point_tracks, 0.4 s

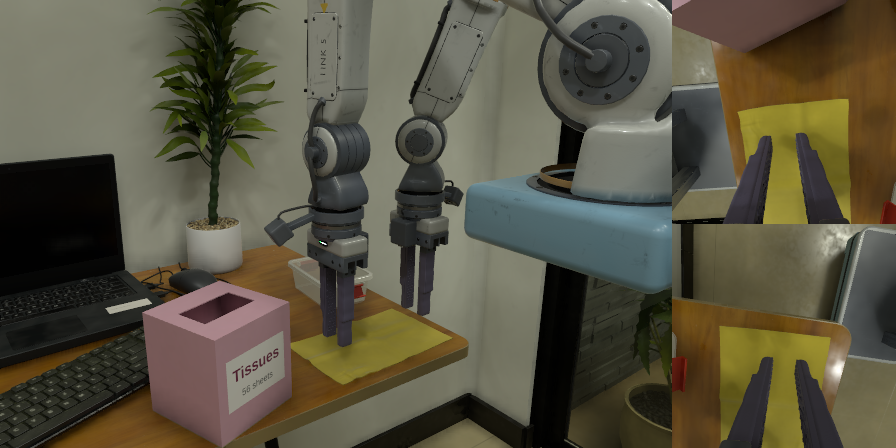R 119 118 824, 0 96 27, 62 21 -76, 22. L 1 143 736, 0 96 27, -58 -22 78, 23. Camera 1134, 0 -96 -27
0: (417.5, 224.6, 0.791)
1: (404.4, 297.5, 0.840)
2: (424.9, 306.5, 0.808)
10: (335.5, 244.9, 0.704)
11: (326.7, 324.6, 0.753)
12: (345.7, 336.6, 0.719)

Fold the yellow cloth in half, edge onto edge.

0: (410.7, 218.3, 0.799)
1: (398.2, 290.9, 0.848)
2: (418.2, 299.5, 0.816)
10: (328.1, 237.8, 0.711)
11: (319.3, 317.4, 0.760)
12: (338.8, 328.7, 0.727)
